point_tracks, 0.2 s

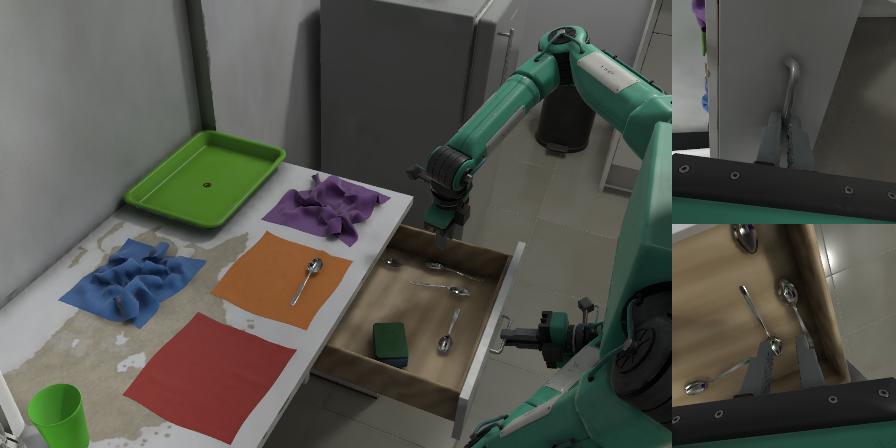R 237 31 1457, 8 67 74, 56 -64 52, 24. L 348 230 1363, -86 3 50, 30 82 48, 8. Base. Camera 1692, 1 -78 -62
0: (446.8, 199.0, 1.369)
1: (439.4, 244.2, 1.446)
2: (449.2, 230.8, 1.469)
10: (568.2, 340.0, 1.303)
11: (508.0, 341.6, 1.370)
12: (505.5, 331.5, 1.356)
base: (0.000, 0.000, 0.000)

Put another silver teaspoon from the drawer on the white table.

0: (453.7, 207.3, 1.384)
1: (447.5, 250.4, 1.464)
2: (454.3, 235.6, 1.488)
10: (568.7, 339.7, 1.304)
11: (508.3, 339.6, 1.370)
12: (506.5, 332.3, 1.361)
